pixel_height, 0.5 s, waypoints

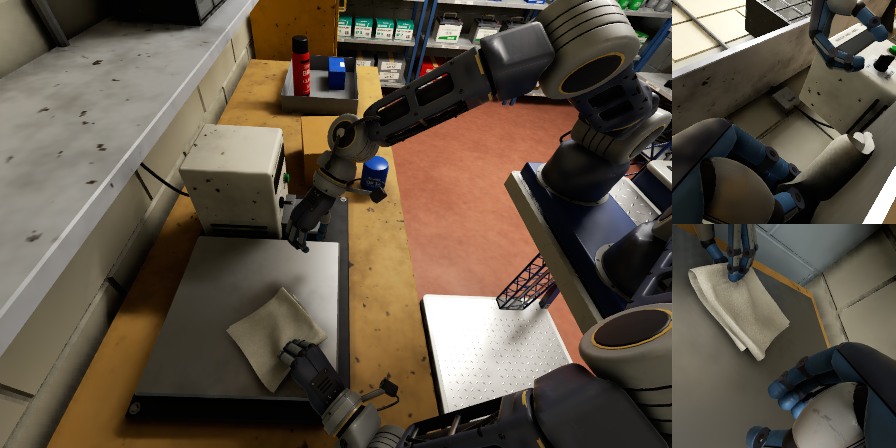R -24 481 374, -1 100 -1, -74 -1 -67, 26, tips 13 20 104, 17 58 105, 4 59 105, -10 59 102. L -45 532 182, -57 59 58, 42 81 -42, 0, tips 12 -30 103, 18 -40 105, 3 -38 105, -11 -39 102. Camera 618, 4 75 66, 100 -5 0

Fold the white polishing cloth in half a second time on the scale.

R283279105499502501501t500501500i500500500m500500500r500500500 L293346085t507465478i496524485m502512493r500499500
